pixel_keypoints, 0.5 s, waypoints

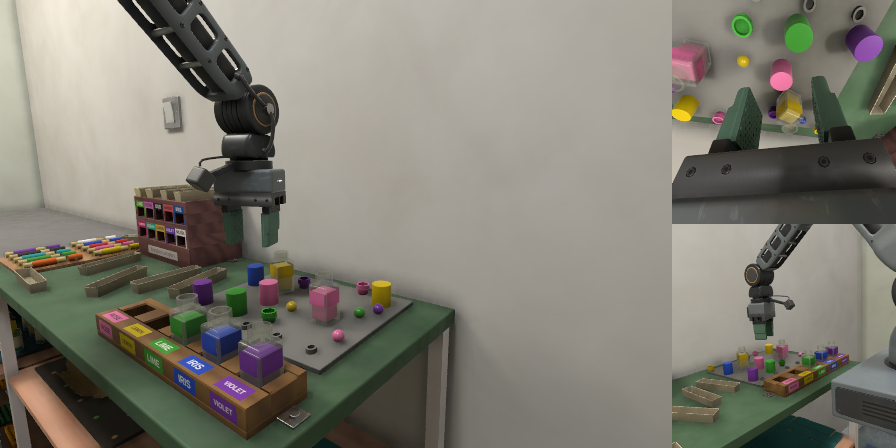R -130 19 595, 0 99 17, -96 -4 26, 49. Base. Camera 250, -1 -98 -18

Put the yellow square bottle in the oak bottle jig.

R442412638452519607435509660 B500500500
